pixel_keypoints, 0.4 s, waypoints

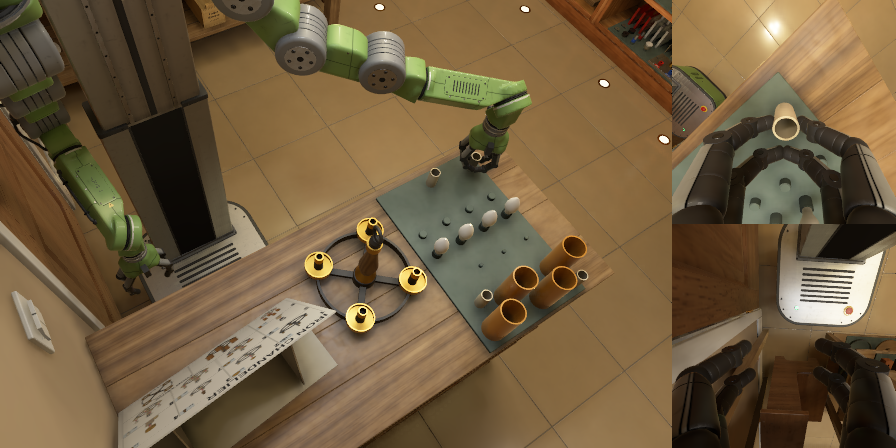R -494 139 1392, -8 48 87, 80 -49 35, 70, tips 18 -43 147, 18 43 147, -18 43 147, -18 -43 147. L 365 -159 1393, -8 47 88, 98 20 -1, 20, tips 18 19 146, 18 -17 145, -18 -5 141, -18 5 141. Base. Camera 2029, 8 -47 -88

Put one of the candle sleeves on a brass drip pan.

R301548500296592499330563501t500499500i500501500m500501500r500499500 L654361482643406483633404483t500479491i500529486m500517491r500483491 B500500500
